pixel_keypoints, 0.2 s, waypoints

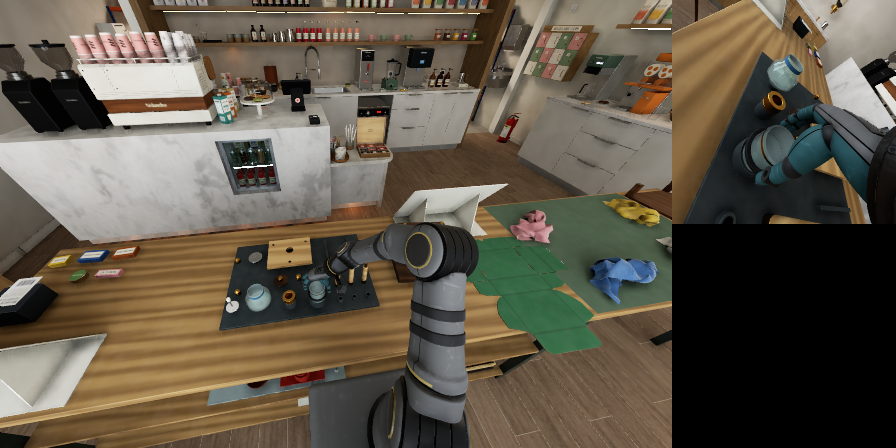R -64 223 777, 0 75 66, -97 -15 17, 70, tips 13 -2 105, 20 81 106, 5 80 106. Base. Head -9 41. Camera 1571, 0 -75 -66

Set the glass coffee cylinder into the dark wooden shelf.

R479562501492598502469591500t500505500i500496500m500496500 B500499500 E501500
